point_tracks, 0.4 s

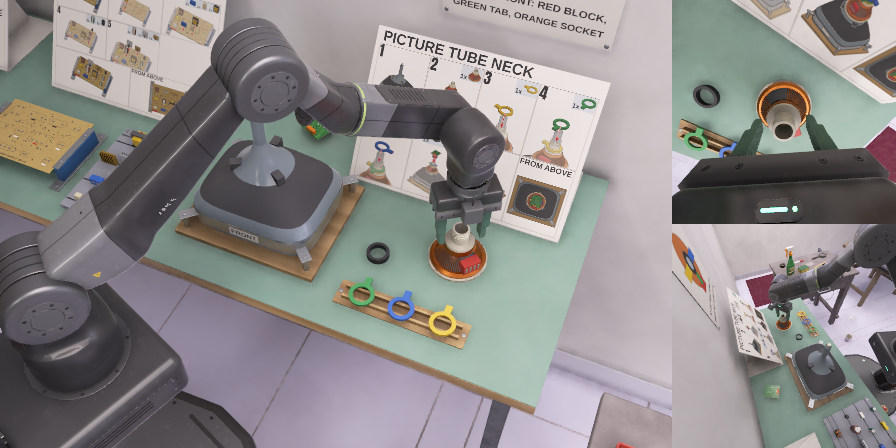R 218 15 1323, 4 62 78, 98 -16 8, 62. Base. Camera 1878, -4 -62 -78
0: (466.3, 185.9, 1.229)
1: (437.2, 235.3, 1.320)
2: (482.7, 227.7, 1.326)
base: (0.000, 0.000, 0.000)

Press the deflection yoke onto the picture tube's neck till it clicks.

0: (465.6, 187.5, 1.232)
1: (447.8, 234.8, 1.324)
2: (471.0, 230.9, 1.328)
